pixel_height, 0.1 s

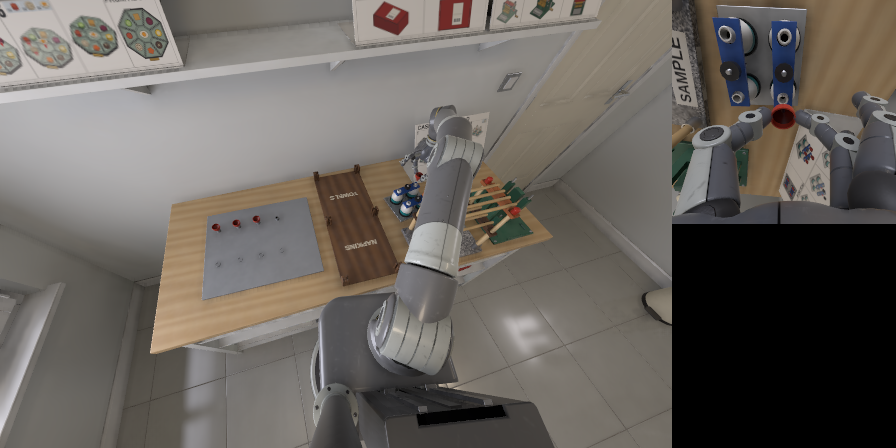R 396 762 775, 0 100 1, -40 -1 92, 28, tips 0 -28 175, 30 94 176, 0 23 177, -30 95 176. Base. Head -5 57. Camera 922, 0 84 54, 100 0 0

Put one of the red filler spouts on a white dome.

R418173157500500500486t500509497i500500500m500488496r500500500 B500500500 E500500
